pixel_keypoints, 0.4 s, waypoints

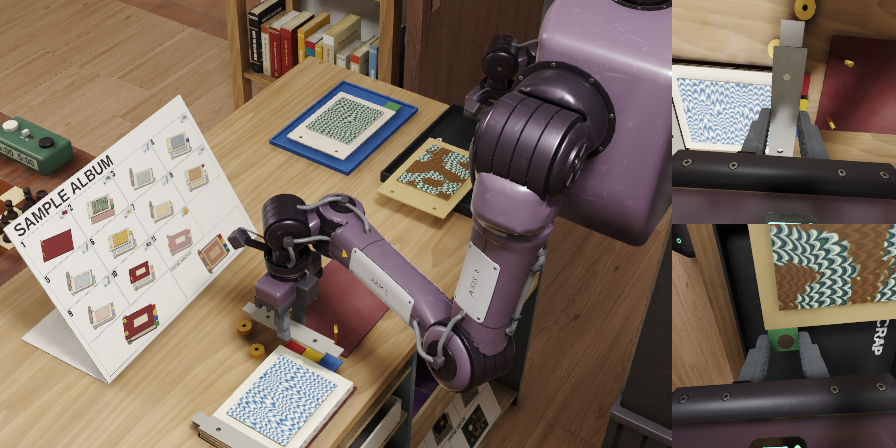R 303 -144 1893, 0 76 65, -83 -36 43, 31. L -70 157 1511, 1 76 65, 56 -54 63, 29. Base. Camera 1204, 0 -76 -65

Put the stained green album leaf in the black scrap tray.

R689265545686343547677338540 L452565500459642494451653506 B500500500
